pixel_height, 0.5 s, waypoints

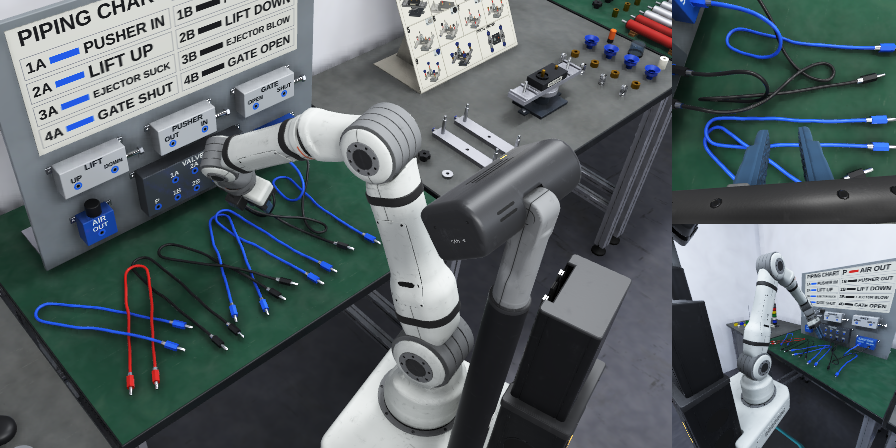R -112 1090 1189, 25 87 43, 86 1 -52, 28. Base. Camera 1222, 3 69 72, 100 -4 0

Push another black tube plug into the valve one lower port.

R272227107500579499500 B500500500
